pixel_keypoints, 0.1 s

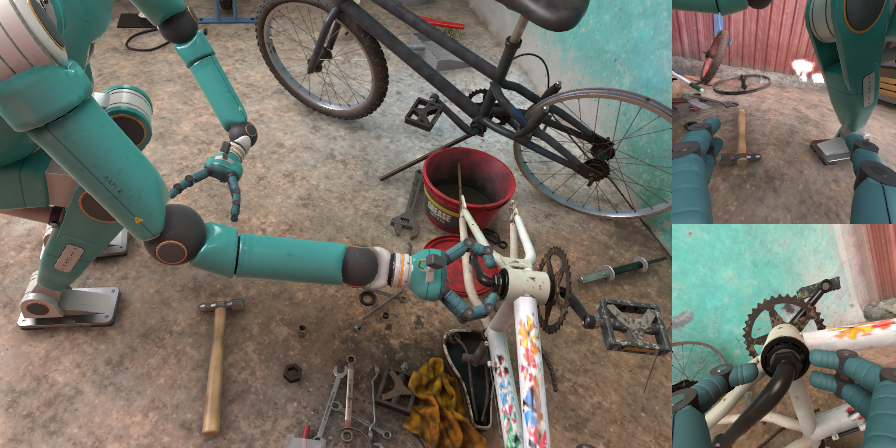R 268 98 861, 99 12 -3, -12 90 -42, 47, tips 0 -33 130, 12 31 131, -12 31 131. L -297 -47 1160, -27 76 -59, -95 -31 3, 126, tips 0 75 145, 12 -74 147, -12 -74 147. Camera 1002, 6 -70 -71

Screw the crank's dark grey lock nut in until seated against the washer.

R586573499657559495656613505t500500500i500500500m500501501
